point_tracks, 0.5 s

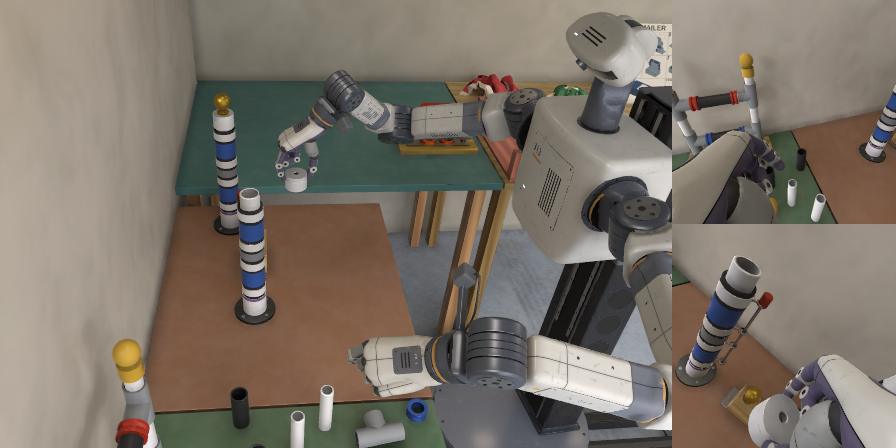R -93 -115 1357, -6 79 61, -98 8 -20, 28, tips 15 17 124, 15 75 125, 6 45 63, -10 43 56, -22 41 51. L 66 200 873, -11 30 95, 99 -2 12, 43, tips 15 -7 124, 15 -87 125, 6 -43 74, -10 -40 66, -21 -39 59. Camera 1015, 5 -79 -61
0: (295.8, 127.3, 1.285)
1: (305.1, 172.8, 1.362)
2: (284.6, 174.2, 1.352)
3: (0.015, 0.017, 0.124)
4: (0.015, 0.075, 0.125)
5: (0.006, 0.045, 0.063)
6: (-0.010, 0.043, 0.056)
7: (-0.022, 0.041, 0.051)
10: (395.7, 349.2, 0.759)
11: (400.0, 355.6, 0.877)
12: (358.4, 357.5, 0.870)
13: (0.015, -0.007, 0.124)
14: (0.015, -0.087, 0.125)
15: (0.006, -0.043, 0.074)
16: (-0.010, -0.040, 0.066)
17: (-0.021, -0.039, 0.059)

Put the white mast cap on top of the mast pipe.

0: (272.4, 106.4, 1.163)
1: (280.4, 157.9, 1.239)
2: (264.8, 158.8, 1.232)
3: (0.015, 0.029, 0.122)
4: (0.016, 0.064, 0.123)
5: (0.006, 0.045, 0.062)
7: (-0.021, 0.041, 0.051)
10: (395.9, 349.3, 0.759)
11: (400.1, 355.6, 0.877)
12: (358.5, 357.5, 0.870)
16: (-0.010, -0.040, 0.065)
17: (-0.021, -0.040, 0.059)
